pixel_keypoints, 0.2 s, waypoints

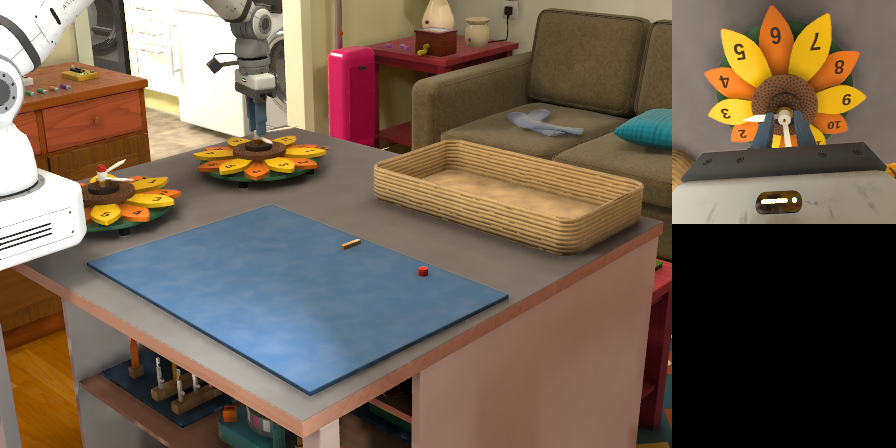R -169 -208 2007, 3 93 36, -49 -30 82, 28. Base. Camera 625, -2 -93 -36

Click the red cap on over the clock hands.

R418271500426356499417349500
